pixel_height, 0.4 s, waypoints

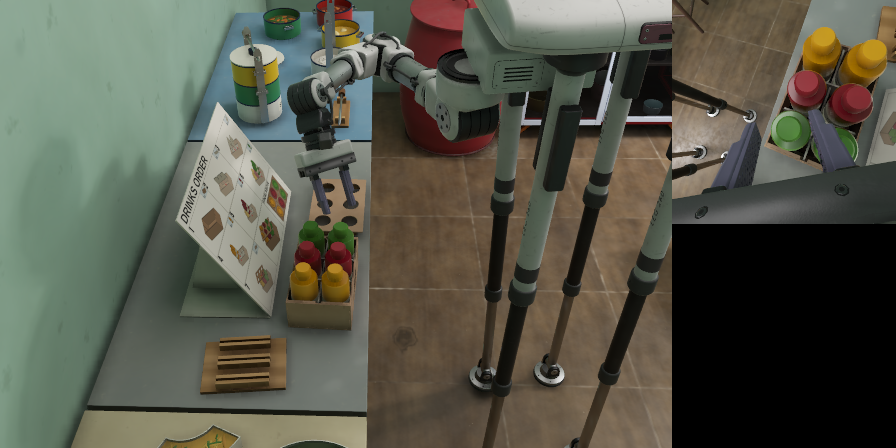R -23 875 1079, 25 82 -51, -89 -1 -45, 47. Base. Camera 1065, -2 65 76, 100 3 0

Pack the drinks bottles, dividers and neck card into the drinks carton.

R337203190 B487507486
